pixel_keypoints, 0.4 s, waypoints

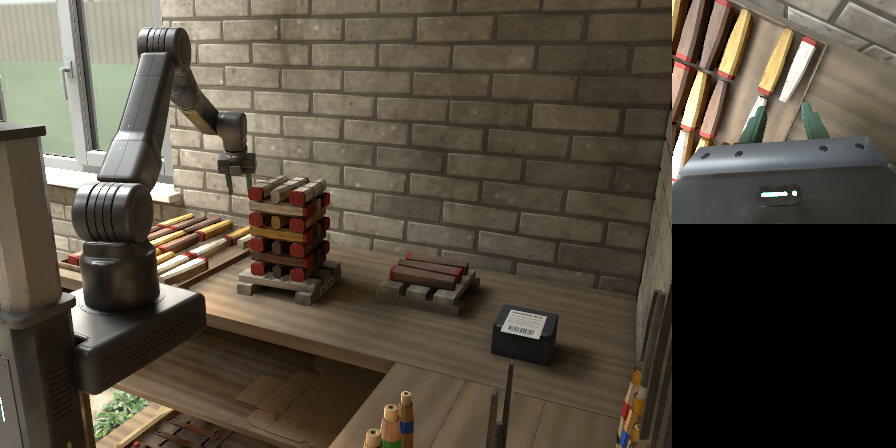R -299 -105 1801, -1 81 59, 100 0 1, 47. Base. Camera 625, 1 -96 -29

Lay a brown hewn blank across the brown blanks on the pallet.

R364423545363467550382469542 B500500500
